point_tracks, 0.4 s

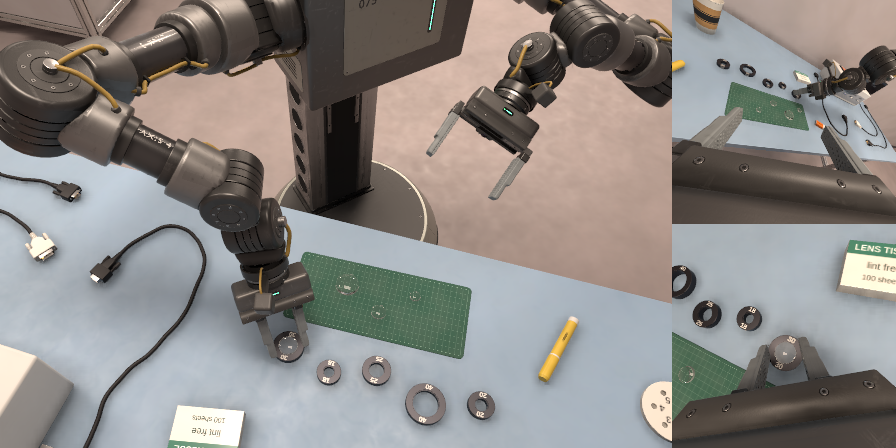R -76 186 826, 19 88 43, -93 30 -20, 41. L 202 -84 828, -57 82 -6, -82 -57 -3, 110. Camera 1615, 0 -55 -83
0: (267.8, 277.6, 0.774)
1: (305.1, 335.0, 0.832)
2: (267.9, 348.5, 0.820)
10: (505.8, 107.5, 0.835)
11: (430.2, 145.6, 0.826)
12: (497.7, 193.1, 0.830)

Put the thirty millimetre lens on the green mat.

0: (267.3, 277.9, 0.774)
1: (301.3, 336.5, 0.831)
2: (271.8, 347.4, 0.821)
10: (505.8, 107.6, 0.835)
11: (430.2, 145.7, 0.826)
12: (497.7, 193.1, 0.830)
